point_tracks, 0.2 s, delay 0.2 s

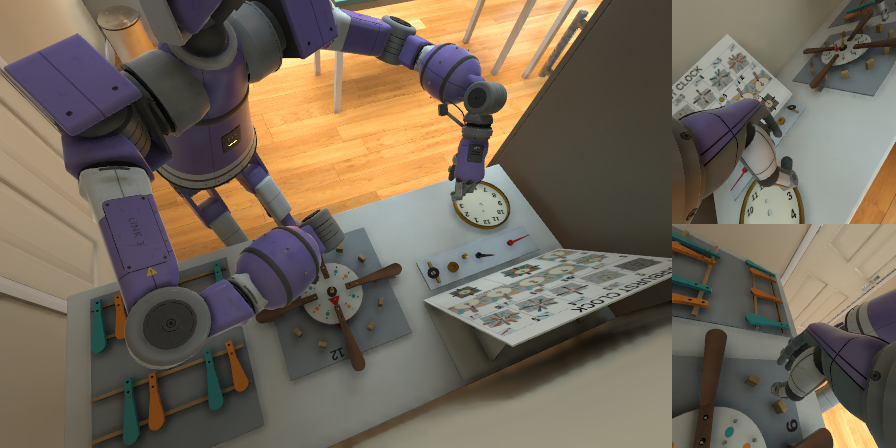R -137 101 766, -2 48 88, -98 -18 7, 28, tips 15 25 125, 24 68 125, 6 68 125, -10 40 66. L 296 -91 818, -3 48 88, 8 -88 48, 21, tips 17 -21 107, 17 -72 108, 6 -43 74, -10 -40 66. Base. Camera 785, 3 -48 -88
0: (270.2, 244.1, 0.661)
1: (287.6, 267.0, 0.765)
2: (268.2, 263.1, 0.768)
3: (0.015, 0.025, 0.125)
4: (0.024, 0.068, 0.125)
5: (0.006, 0.068, 0.125)
6: (-0.010, 0.040, 0.066)
10: (469.3, 156.6, 0.712)
11: (449.9, 180.9, 0.827)
12: (451.4, 194.2, 0.808)
13: (0.017, -0.021, 0.107)
14: (0.017, -0.072, 0.108)
15: (0.006, -0.043, 0.074)
16: (-0.010, -0.040, 0.066)
base: (0.000, 0.000, 0.000)

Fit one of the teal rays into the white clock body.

0: (216.6, 258.6, 0.644)
1: (237.4, 285.4, 0.741)
2: (226.2, 270.4, 0.757)
3: (0.015, 0.024, 0.125)
10: (469.2, 156.5, 0.712)
11: (449.9, 180.7, 0.827)
12: (451.4, 194.1, 0.807)
15: (0.006, -0.043, 0.073)
